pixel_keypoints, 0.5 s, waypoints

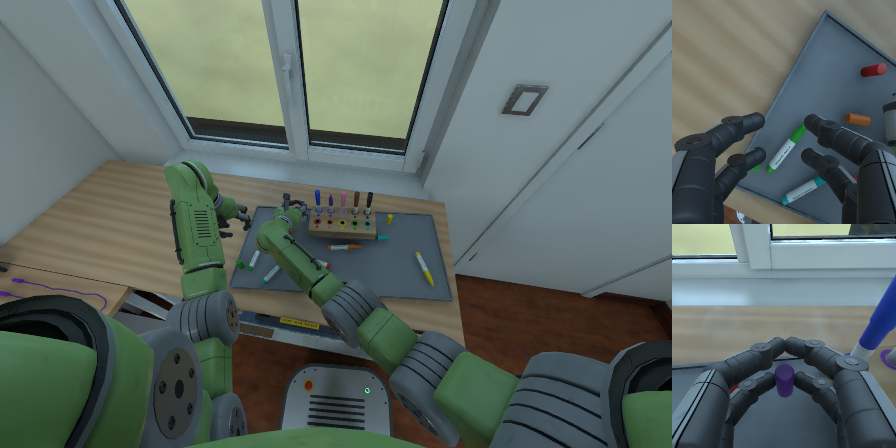R -146 -63 859, 12 -40 91, 99 11 -8, 0, tips 19 -5 146, 18 8 146, -18 16 146, -18 -15 146. L -323 7 740, 1 42 91, 90 -40 17, 35, tips 18 25 147, 18 -25 147, -18 -25 147, -18 25 147. Base. Camera 734, 0 -60 -80

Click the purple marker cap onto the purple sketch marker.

R470473373475454390481455391t500502499i500496498m500496499r500504499 L382475498410496500390508498t500500500i500500500m500499500r500500500 B500500500
